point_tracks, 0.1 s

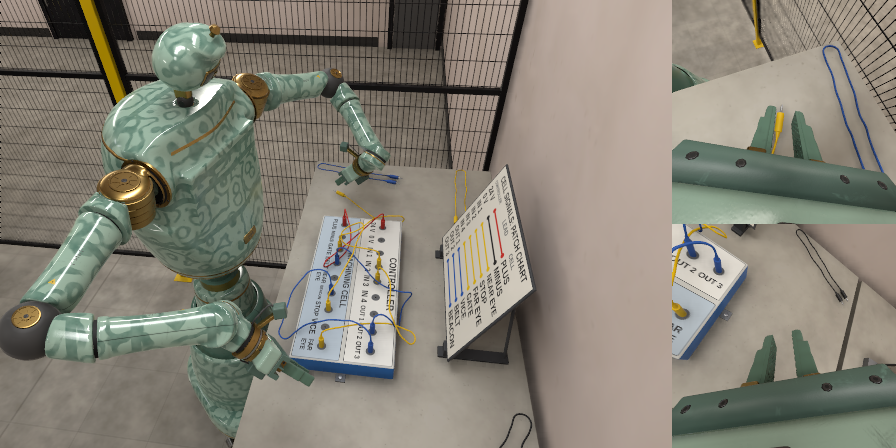R -63 299 924, 72 58 39, 39 13 -91, 22. L 21 -151 1595, -48 26 84, 68 -49 54, 22. Base. Camera 1024, -2 -74 -67
0: (255.5, 345.6, 0.877)
1: (299.7, 370.2, 0.943)
2: (306.6, 379.2, 0.905)
10: (359.5, 166.2, 1.494)
11: (345.2, 176.1, 1.606)
12: (336.9, 181.5, 1.584)
base: (0.000, 0.000, 0.000)

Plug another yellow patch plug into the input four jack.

0: (255.3, 345.6, 0.877)
1: (299.6, 370.2, 0.943)
2: (306.5, 379.2, 0.905)
10: (359.1, 169.4, 1.503)
11: (345.2, 179.1, 1.615)
12: (337.0, 184.6, 1.593)
